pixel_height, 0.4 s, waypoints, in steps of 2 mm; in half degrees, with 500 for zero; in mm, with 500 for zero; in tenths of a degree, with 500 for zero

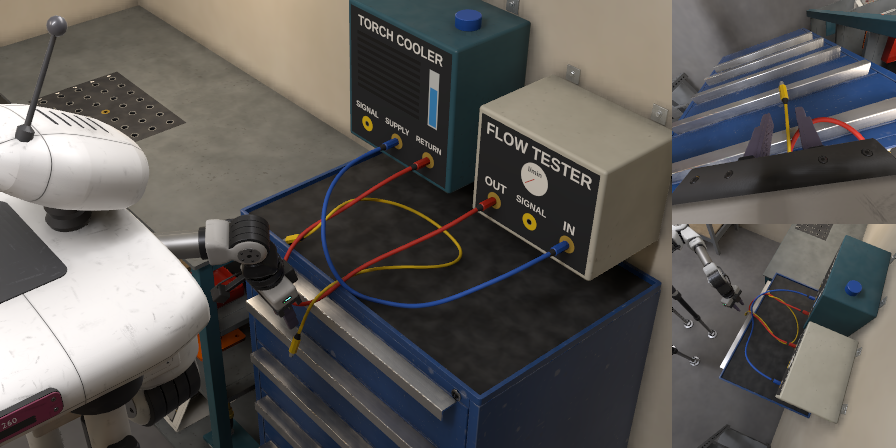R -112 1205 1396, 21 95 25, -58 -9 81, 32. Base. Camera 2143, -1 58 81, 100 2 0

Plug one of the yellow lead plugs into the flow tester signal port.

R292339431501500495500
